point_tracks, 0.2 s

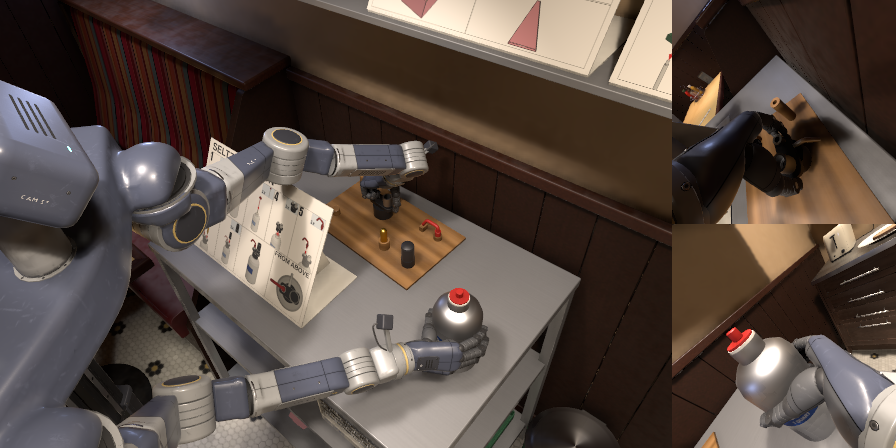R 242 198 1074, 52 -41 75, 85 29 -43, 90, tips 16 -10 123, 22 95 125, 5 95 126, -12 95 122, -27 90 109. L 124 -61 1427, 11 70 71, 67 48 -57, 71, tips 15 -4 124, 23 -91 125, 6 -91 126, -10 -40 66, -21 -39 60. Base. Camera 1902, -11 -69 -71
0: (434.4, 359.9, 0.984)
1: (431.7, 313.3, 1.098)
2: (484.8, 333.8, 1.050)
3: (0.016, -0.010, 0.123)
4: (0.022, 0.095, 0.125)
5: (0.005, 0.095, 0.126)
6: (-0.012, 0.095, 0.122)
7: (-0.027, 0.090, 0.109)
10: (380.1, 164.3, 1.342)
11: (395.1, 207.8, 1.401)
12: (370.0, 191.9, 1.453)
13: (0.015, -0.004, 0.124)
14: (0.023, -0.091, 0.125)
15: (0.006, -0.091, 0.126)
16: (-0.010, -0.040, 0.066)
17: (-0.021, -0.039, 0.060)
base: (0.000, 0.000, 0.000)

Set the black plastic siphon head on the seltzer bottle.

0: (433.3, 361.2, 0.991)
1: (433.9, 316.1, 1.102)
2: (479.3, 334.1, 1.062)
3: (0.011, 0.034, 0.125)
4: (0.021, 0.073, 0.125)
5: (0.005, 0.074, 0.124)
6: (-0.012, 0.087, 0.123)
7: (-0.026, 0.086, 0.110)
10: (380.4, 164.3, 1.342)
11: (392.9, 206.2, 1.406)
12: (372.4, 193.3, 1.449)
13: (0.016, -0.023, 0.123)
14: (0.023, -0.083, 0.126)
15: (0.006, -0.083, 0.125)
16: (-0.010, -0.040, 0.064)
17: (-0.021, -0.039, 0.058)
